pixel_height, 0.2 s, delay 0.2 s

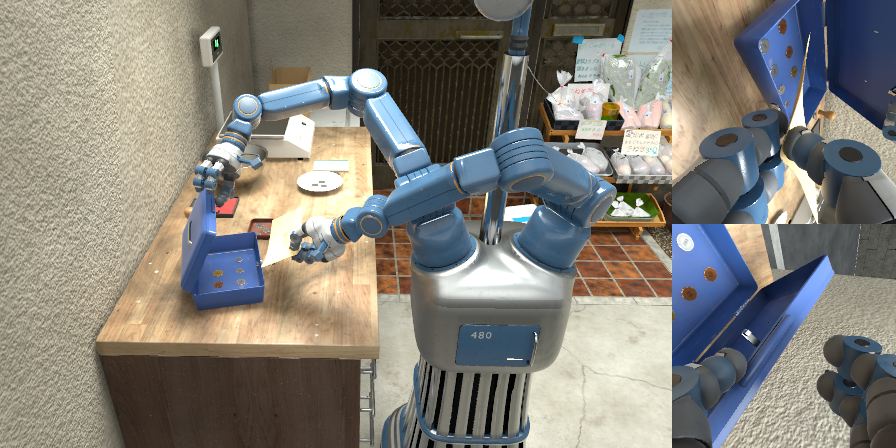R -290 614 1202, -31 62 -72, -25 -79 -56, 51, tips 0 -37 116, 15 36 117, -15 36 117. L -90 717 1114, -77 56 31, -56 -82 9, 0, tips 0 10 115, 15 -7 119, -15 -6 119. Camera 853, -1 51 86, 100 1 0

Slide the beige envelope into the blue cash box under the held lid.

R213190239500500500499t500501501 L287243140499492498500t500493496i500506497m500506497
